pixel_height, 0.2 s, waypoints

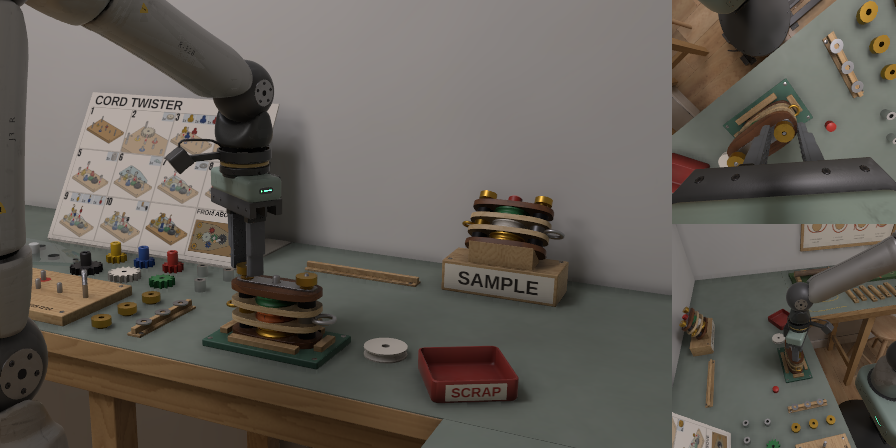R -115 328 1070, 0 100 0, -55 0 84, 35. Camera 435, 0 25 97, 100 -1 0

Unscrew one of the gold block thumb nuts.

R246261107500556500500
